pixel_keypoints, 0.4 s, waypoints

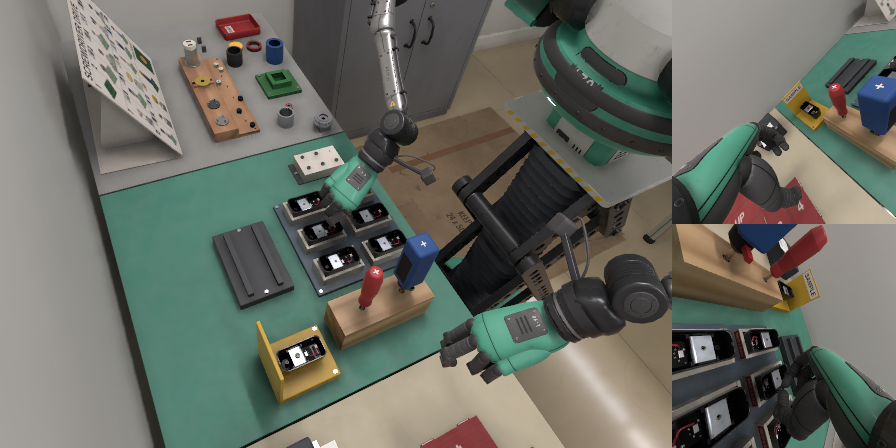R -6 -19 930, -43 41 80, -48 65 -59, 0, tips 18 36 106, 19 55 108, 7 45 63, -10 43 56, -22 41 51. L 192 176 630, -11 57 82, 97 -10 20, 54, tips 15 -12 124, 23 -81 125, 6 -81 126, -10 -40 66, -21 -40 59. Base. Camera 1584, 11 -59 -80

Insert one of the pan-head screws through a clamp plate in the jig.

R527490439500527445496537444t501505498i501496498m500500500r500500500l500500500 L673635499661680500611693498t500501500i500500500l500500500 B500500500
